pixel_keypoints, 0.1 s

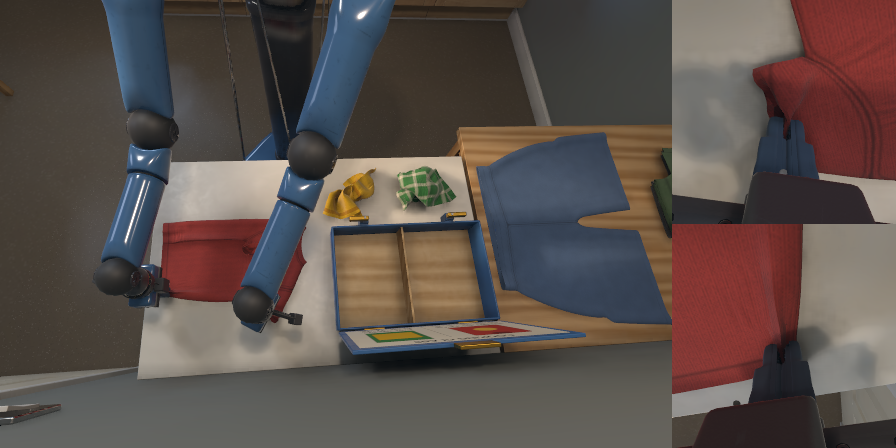R -453 178 891, -7 33 94, 7 94 -32, 4. L -183 232 892, -7 32 94, 44 -84 32, 4. Base. Camera 947, 7 -31 -95

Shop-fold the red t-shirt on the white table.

R306585499328594497327604499 L423621489431624488427633491
